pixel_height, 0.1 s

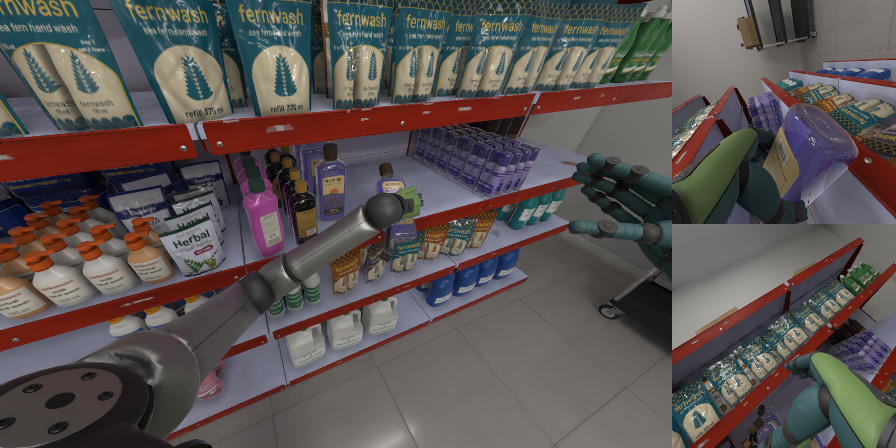R 318 143 250, -81 -8 58, 57 -35 74, 96, tips 15 -12 123, 21 106 124, 4 106 125, -13 107 122, -28 104 102. L 170 363 558, -14 46 88, -99 -3 -14, 79, tips 17 -2 125, 22 -95 125, 5 -96 125, -12 -94 121, -28 -93 108. Camera 465, 0 61 79, 100 0 0

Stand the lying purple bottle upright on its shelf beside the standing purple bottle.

R589192322 L390207111517500504485t498452490i499527500m500516499r501507500l500500500
